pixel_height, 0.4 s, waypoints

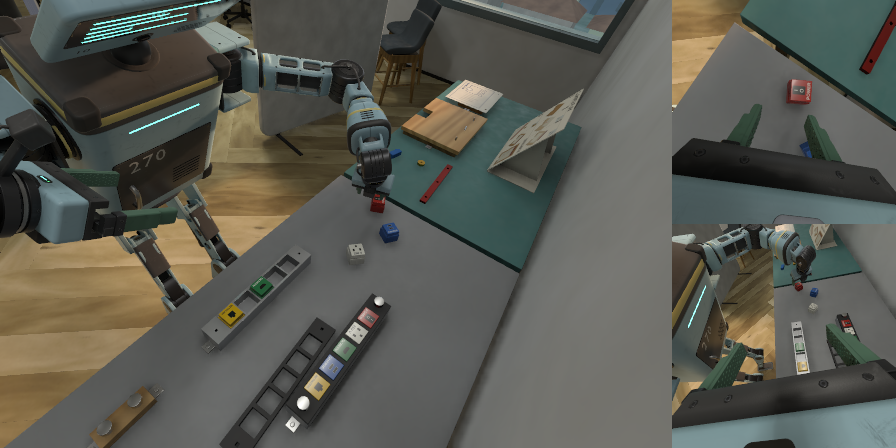R -236 338 333, 46 55 69, 84 -3 -54, 110. L 180 694 772, 13 88 45, 96 0 -28, 60. Base. Camera 805, 8 74 67, 99 -10 0

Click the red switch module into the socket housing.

R136196466500500500500 L380188090500484500500
